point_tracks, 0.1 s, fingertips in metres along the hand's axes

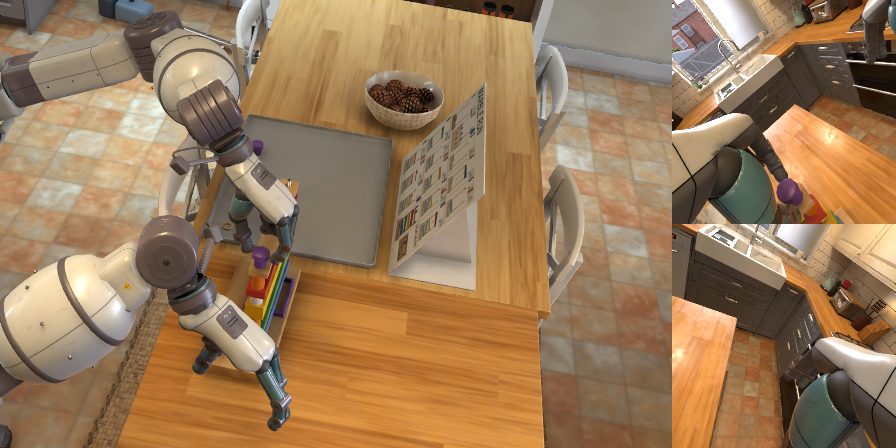R -140 239 1317, -12 75 66, 84 42 -33, 119, tips 21 -14 152, 30 130 154, 6 130 155. L -124 42 1517, -12 74 66, -92 -33 21, 18, tips 22 -32 153, 23 -84 154, 9 -56 84. Base. Camera 1345, 12 -75 -65
0: (243.4, 332.4, 1.238)
1: (201.0, 364.6, 1.340)
2: (278.3, 410.6, 1.294)
3 thumb: (0.021, -0.014, 0.152)
4 index: (0.030, 0.130, 0.154)
5 middle: (0.006, 0.130, 0.155)
10: (266.0, 193.5, 1.439)
11: (251.0, 244.3, 1.521)
12: (271.5, 252.1, 1.513)
13 thumb: (0.022, -0.032, 0.153)
14 index: (0.023, -0.084, 0.154)
15 middle: (0.009, -0.056, 0.084)
base: (0.000, 0.000, 0.000)

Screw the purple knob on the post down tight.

0: (243.1, 332.6, 1.238)
1: (200.8, 364.7, 1.339)
2: (278.1, 410.7, 1.294)
10: (266.1, 193.4, 1.439)
11: (252.8, 244.9, 1.521)
12: (269.7, 251.3, 1.514)
13 thumb: (0.023, -0.038, 0.152)
14 index: (0.024, -0.080, 0.153)
15 middle: (0.009, -0.056, 0.086)
